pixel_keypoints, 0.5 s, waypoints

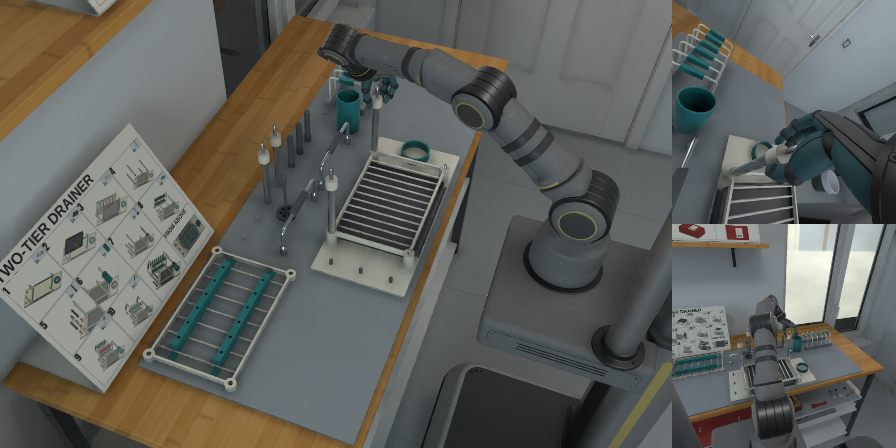R 90 -271 1521, 0 67 74, 81 -44 40, 26, tips 12 19 104, 20 58 105, 4 57 105. Base. Camera 1141, 0 -67 -74

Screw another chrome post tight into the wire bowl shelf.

R542243499543324494538303505t501498500i500502500m501504500 B500500500
